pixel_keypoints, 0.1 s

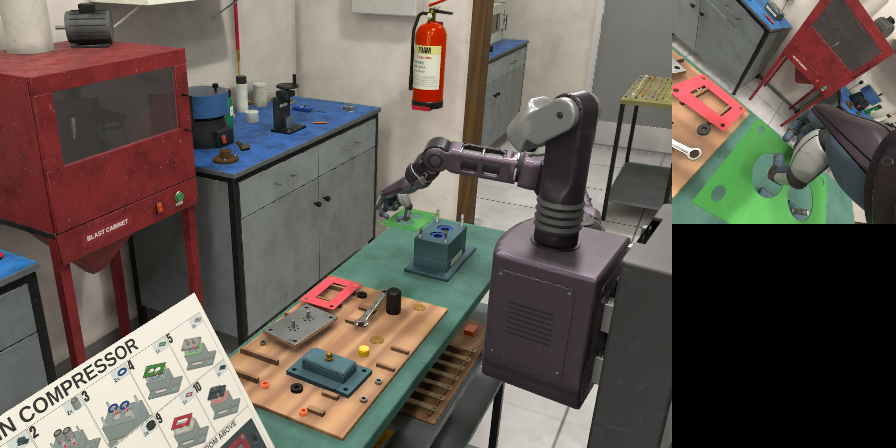R 136 -8 1574, -1 92 39, -87 -20 46, 11, tips 15 22 91, 15 54 92, 5 37 56, -9 35 49, -18 34 45. Base. Camera 775, 0 -92 -39

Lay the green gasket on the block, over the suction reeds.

R573412525574483526567481523t499503498i501495498m500500500r500500500l500500500
